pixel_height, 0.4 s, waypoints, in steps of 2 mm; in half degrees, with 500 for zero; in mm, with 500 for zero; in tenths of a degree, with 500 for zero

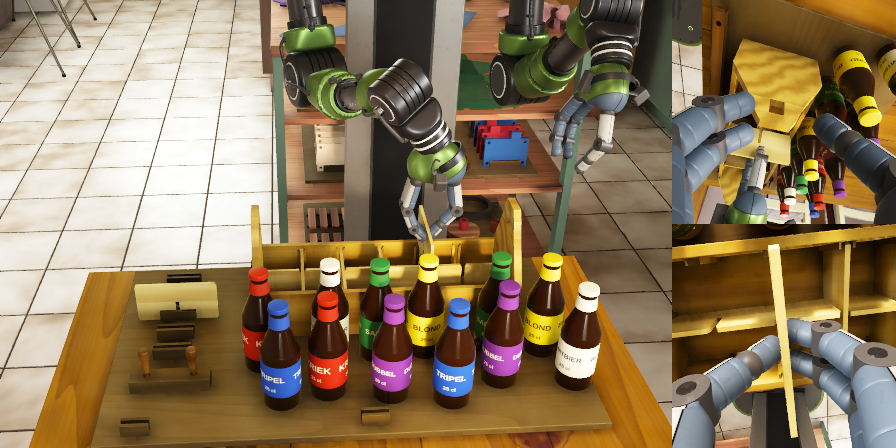R 146 682 1138, -8 99 -7, -99 -9 -5, 0, tips 0 -8 144, 12 8 146, -12 8 146. L 369 566 1167, -30 95 -8, 26 0 -96, 38, tips 0 28 145, 12 -27 146, -12 -27 146. Base. Camera 1599, 0 51 86, 100 0 0

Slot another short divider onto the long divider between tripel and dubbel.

R425246442500500500500t500518491i500484492m500482491 L572155517500500500501t500500500i500499500m500499500 B500500500
